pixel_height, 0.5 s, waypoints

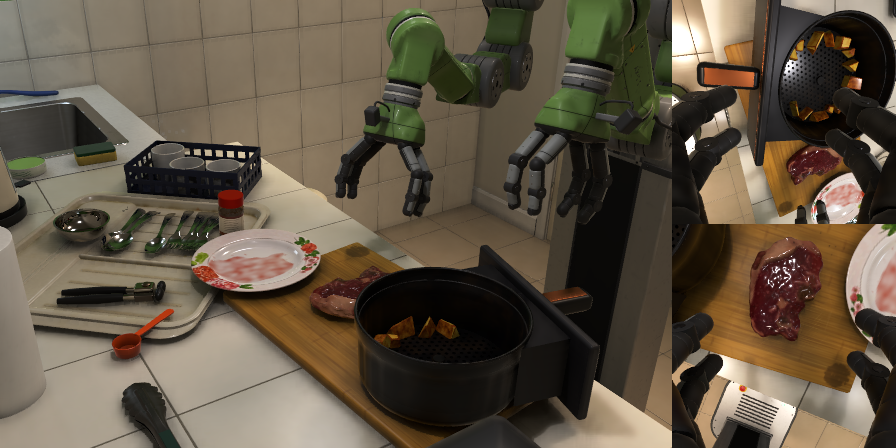R 66 448 1007, -21 93 -31, -83 -1 55, 104, tips 18 -60 146, 18 61 146, -18 60 147, -18 -60 146. L 274 375 818, -23 94 -26, -86 -32 -39, 70, tips 19 43 146, 18 -43 146, -18 -43 146, -18 43 147. Camera 622, 0 44 90, 100 1 0

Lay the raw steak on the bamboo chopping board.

done
